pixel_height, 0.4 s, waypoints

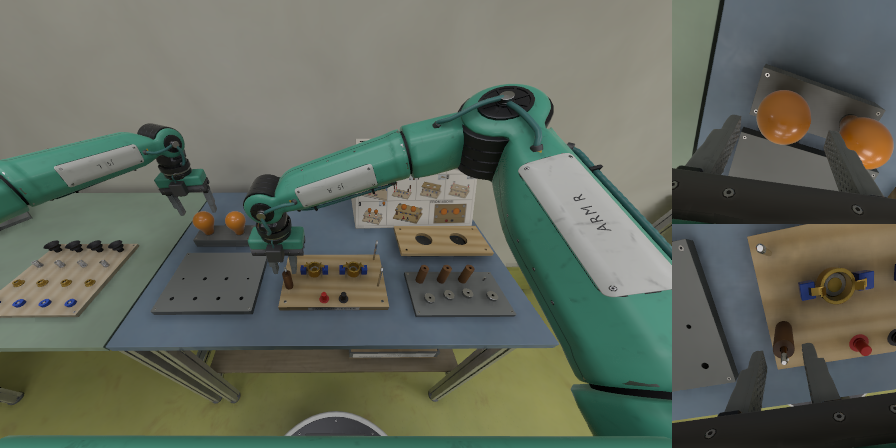R -125 452 335, 0 100 0, 100 0 1, 34. L -416 423 529, 0 100 0, 99 0 17, 79. Base. Head 0 42. Camera 553, 0 67 74, 100 0 0

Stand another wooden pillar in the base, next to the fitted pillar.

R298249164500500500500 L197208129500500500500 B500500500 E499500
